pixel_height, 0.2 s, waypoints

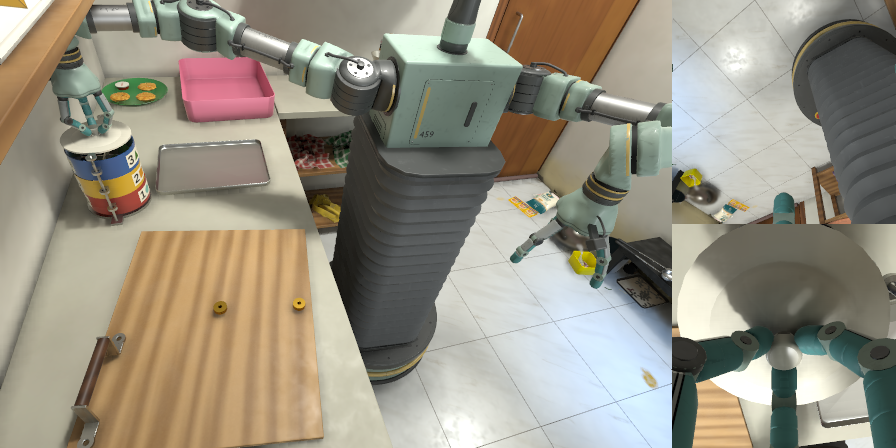R -528 505 798, 1 100 0, 47 -1 88, 17, tips 0 -16 145, 14 8 145, -14 8 145. L 478 495 480, 0 100 0, -98 0 -18, 142, tips 0 82 147, 71 -41 147, -71 -41 147. Base. Camera 732, 7 69 72, 99 -10 0

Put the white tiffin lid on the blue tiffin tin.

R094132213500501501485t500518490i476487484m524486484 L553253238500500500500 B500500500
